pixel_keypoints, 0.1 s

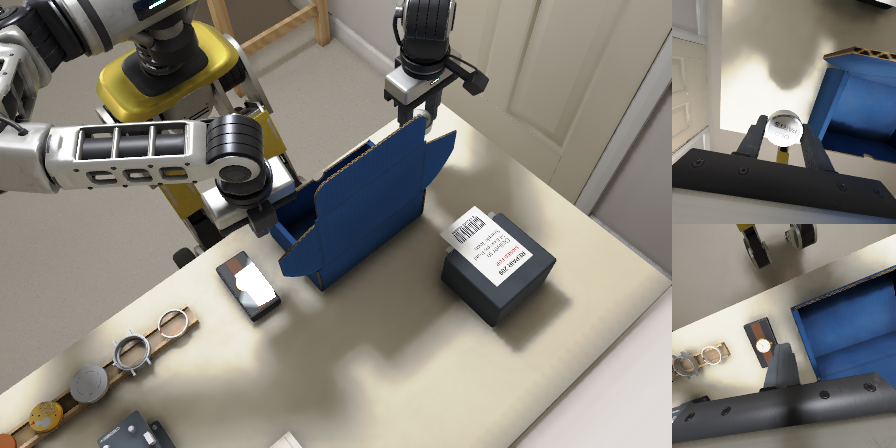R -110 5 819, 1 42 91, 86 -47 21, 0. L 133 -167 915, 6 51 86, -77 57 -28, 45. Camera 1682, -6 -51 -86

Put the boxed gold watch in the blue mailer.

R411444500405518495442489505 L586262500568358502593331499
